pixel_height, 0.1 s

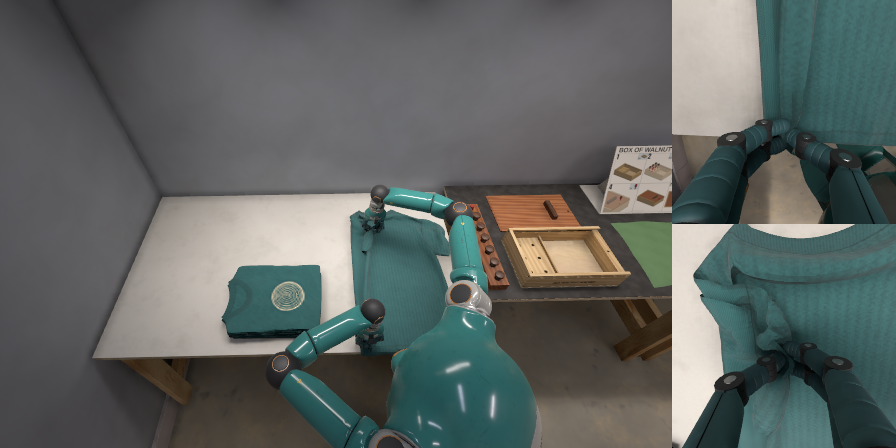R 149 1157 960, -6 100 7, 100 6 3, 0, tips 0 -5 146, 12 7 148, -12 10 145. L 103 1168 463, 0 100 0, 100 0 2, 0, tips 0 9 144, 12 -1 144, -12 -3 146. Base. Camera 1201, 0 76 65, 100 1 0

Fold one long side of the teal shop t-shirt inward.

R371229038499501500500t500533477i500471484m500478489 L367341031500500500501t500470481i500519488m500524486 B500500500
